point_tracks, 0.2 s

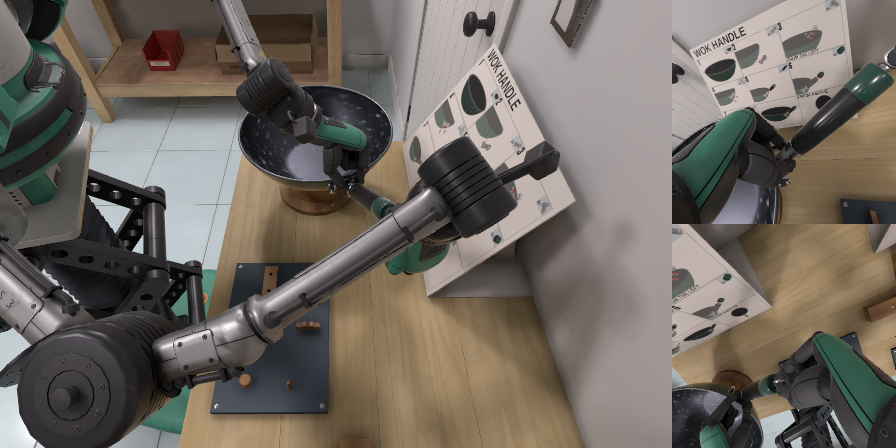R 82 -8 536, -33 -33 89, 27 87 42, 0, tips 11 40 123, 18 49 125, 6 45 62, -10 42 56, -22 42 51. L 25 -65 682, 10 76 65, -92 32 -23, 0, tips 16 -37 123, 16 -55 125, 7 -45 63, -10 -44 55, -22 -42 51. Base. Camera 646, -1 -62 -78
0: (446.5, 251.9, 0.430)
1: (393.9, 210.6, 0.532)
2: (396.9, 223.5, 0.540)
3: (0.011, 0.040, 0.123)
4: (0.018, 0.049, 0.125)
5: (0.006, 0.045, 0.062)
6: (-0.010, 0.042, 0.056)
7: (-0.022, 0.042, 0.051)
10: (342.9, 120.9, 0.605)
11: (344.0, 186.8, 0.680)
12: (354.5, 183.3, 0.685)
13: (0.016, -0.037, 0.123)
14: (0.016, -0.055, 0.125)
15: (0.007, -0.045, 0.063)
16: (-0.010, -0.044, 0.055)
17: (-0.022, -0.042, 0.051)
base: (0.000, 0.000, 0.000)

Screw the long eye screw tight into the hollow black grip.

0: (446.0, 250.7, 0.431)
1: (393.2, 209.6, 0.533)
2: (396.3, 222.4, 0.541)
3: (0.013, 0.034, 0.124)
4: (0.016, 0.057, 0.125)
5: (0.006, 0.045, 0.065)
6: (-0.010, 0.042, 0.058)
7: (-0.022, 0.041, 0.053)
10: (343.3, 120.3, 0.604)
11: (343.9, 186.4, 0.679)
12: (354.5, 183.0, 0.684)
13: (0.020, -0.070, 0.105)
14: (0.023, -0.023, 0.107)
15: (0.006, -0.045, 0.063)
17: (-0.022, -0.041, 0.051)
